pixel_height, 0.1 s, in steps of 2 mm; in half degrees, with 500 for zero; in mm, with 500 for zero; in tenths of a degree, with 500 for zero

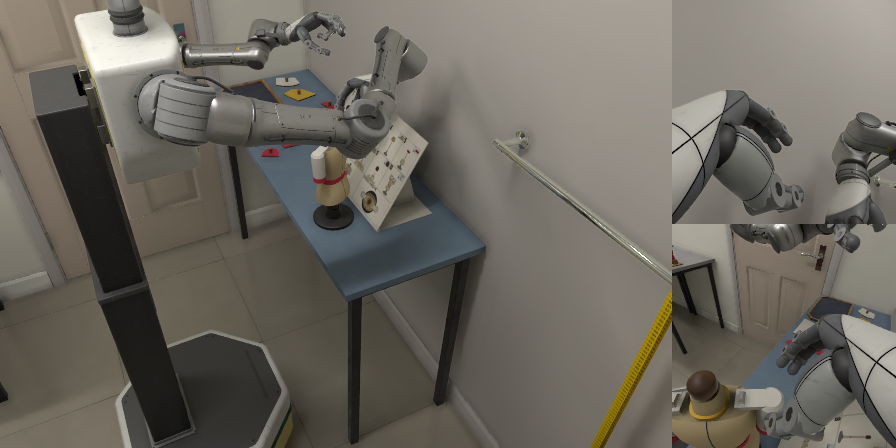R 25 812 1440, -38 88 -28, -61 -1 79, 55, tips 13 15 134, 25 86 135, 7 86 135, -11 44 71. L -18 657 1587, 73 34 -60, -61 72 -33, 48, tips 13 -19 134, 25 -83 136, 7 -83 135, -11 -44 71. Base. Camera 1916, -1 64 77, 100 1 0

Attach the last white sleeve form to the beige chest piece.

R350104568500500500512t499494500i500506500m500506500r500500500 L332040629t500500500i500501500m500500500r500500500 B500500500
